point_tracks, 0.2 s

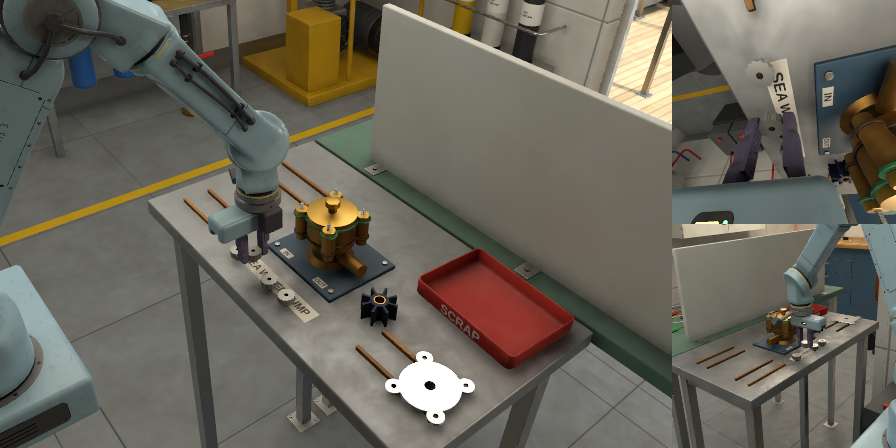R -121 38 1057, -4 80 60, 78 -35 52, 24. Base. Camera 717, 4 -80 -60
0: (256.5, 183.8, 0.985)
1: (246.9, 252.1, 1.046)
2: (270.3, 241.7, 1.069)
base: (0.000, 0.000, 0.000)

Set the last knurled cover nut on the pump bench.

0: (256.9, 196.5, 0.999)
1: (249.9, 262.1, 1.062)
2: (268.1, 253.8, 1.080)
